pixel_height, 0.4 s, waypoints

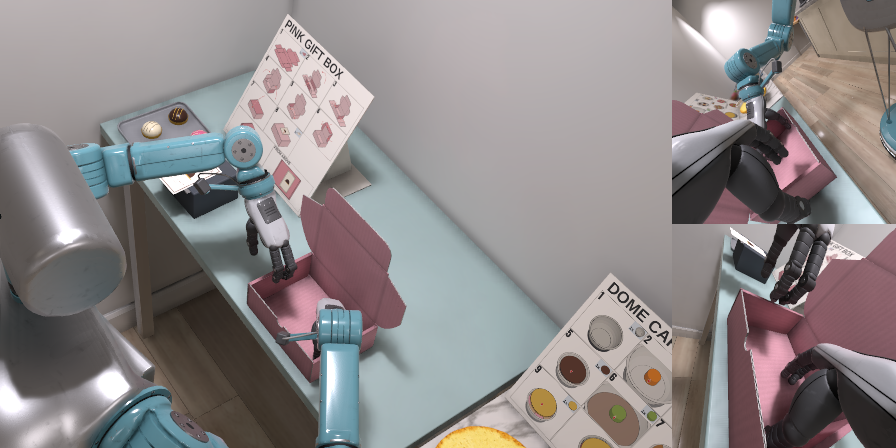R 122 1302 879, -5 100 1, 12 0 99, 75, tips 15 2 124, 21 92 126, 4 91 125. L 13 1221 989, 0 100 -3, -63 2 77, 60, tips 15 -10 124, 21 -85 125, 4 -84 125. Base. Camera 1319, 9 74 67, 99 -11 0

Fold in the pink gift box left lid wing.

R318346005495500502504t500500500i500500500m498508502 L265243111477448503501t500500500i500500500m500499500 B500500500
